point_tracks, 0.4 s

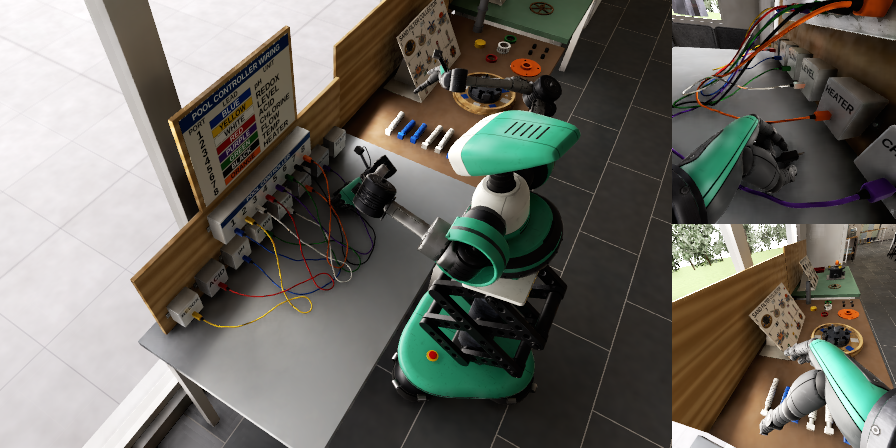R 311 -501 1759, -60 14 79, 52 -68 52, 96, tips 15 -12 123, 21 106 124, 4 106 125, -13 107 122, -28 104 102. L -10 -92 1757, -58 19 79, 50 -68 54, 14, tips 15 -27 124, 15 -68 126, 7 -44 74, -10 -40 66, -22 -39 60. Base. Camera 1353, 0 -61 -79
0: (449.9, 67.8, 1.665)
1: (416.1, 89.8, 1.729)
2: (430.2, 72.5, 1.790)
3: (0.015, -0.012, 0.123)
4: (0.021, 0.106, 0.124)
5: (0.004, 0.106, 0.125)
6: (-0.013, 0.107, 0.122)
7: (-0.028, 0.104, 0.102)
10: (353.0, 188.4, 1.663)
11: (334.6, 193.7, 1.766)
12: (329.7, 200.0, 1.748)
13: (0.015, -0.027, 0.124)
14: (0.015, -0.068, 0.126)
15: (0.007, -0.044, 0.074)
16: (-0.010, -0.040, 0.066)
17: (-0.022, -0.039, 0.060)
base: (0.000, 0.000, 0.000)

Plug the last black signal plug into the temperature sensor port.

0: (449.9, 67.8, 1.665)
1: (416.1, 89.9, 1.729)
2: (430.2, 72.5, 1.790)
10: (352.8, 189.6, 1.667)
11: (334.5, 194.9, 1.771)
12: (329.7, 201.1, 1.753)
13: (0.015, -0.028, 0.125)
